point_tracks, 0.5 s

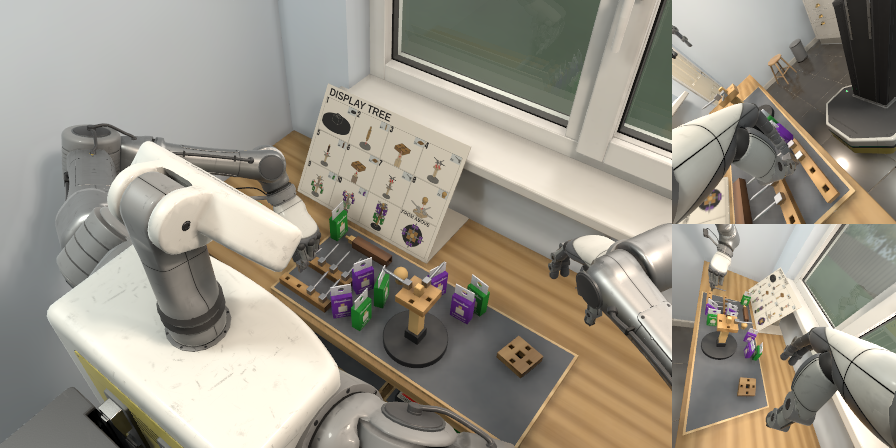R 381 112 1033, 5 69 72, -19 -70 69, 81, tips 11 2 134, 26 100 135, 7 100 135, -11 44 71. L -80 81 1423, 5 69 72, -63 -54 56, 1, tips 16 -38 134, 17 -63 135, 7 -47 71, -11 -45 63. Base. Camera 1192, -5 -69 -72
0: (590.4, 242.7, 0.947)
1: (586.8, 318.1, 0.998)
2: (558.9, 269.0, 1.068)
3: (0.011, 0.002, 0.134)
4: (0.026, 0.100, 0.135)
5: (0.007, 0.100, 0.135)
6: (-0.011, 0.044, 0.071)
10: (293.6, 222.2, 1.336)
11: (296.2, 257.0, 1.429)
12: (301.9, 262.4, 1.417)
13: (0.016, -0.038, 0.134)
14: (0.017, -0.063, 0.135)
15: (0.007, -0.047, 0.071)
16: (-0.011, -0.045, 0.063)
base: (0.000, 0.000, 0.000)

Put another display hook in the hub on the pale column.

0: (590.7, 242.8, 0.947)
1: (587.1, 318.3, 0.998)
2: (559.1, 269.0, 1.068)
3: (0.011, 0.001, 0.133)
6: (-0.011, 0.044, 0.070)
10: (332.8, 209.8, 1.242)
11: (334.4, 247.9, 1.334)
12: (336.8, 254.9, 1.320)
13: (0.016, -0.051, 0.130)
14: (0.019, -0.050, 0.131)
15: (0.007, -0.048, 0.068)
16: (-0.011, -0.046, 0.061)
